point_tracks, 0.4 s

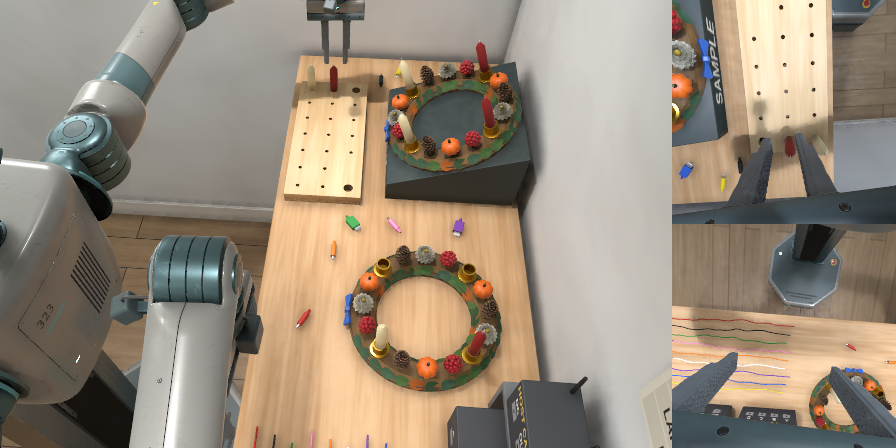R -126 194 735, 0 57 82, 14 -81 57, 128. L 0 -409 1409, 0 58 81, -100 1 0, 33. Base. Camera 1091, -1 -57 -82
0: (221.0, 336.6, 0.637)
1: (222.0, 434.3, 0.693)
2: (249.7, 322.5, 0.777)
10: (334.7, 13.0, 1.312)
11: (324.0, 56.2, 1.409)
12: (345.7, 56.0, 1.409)
base: (0.000, 0.000, 0.000)

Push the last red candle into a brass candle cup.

0: (221.3, 336.6, 0.637)
1: (222.2, 434.2, 0.693)
2: (249.9, 322.5, 0.777)
10: (332.5, 15.8, 1.369)
11: (322.5, 57.1, 1.467)
12: (343.3, 56.4, 1.468)
